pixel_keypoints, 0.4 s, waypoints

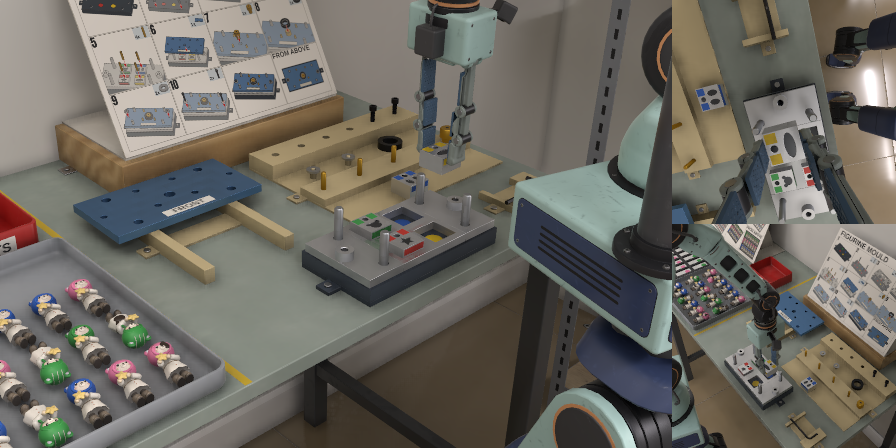R 140 -109 1227, -2 87 49, 69 37 -62, 39. Base. Camera 1436, 2 -88 -48

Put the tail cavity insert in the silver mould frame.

R607315484594441474606448493 B500500500
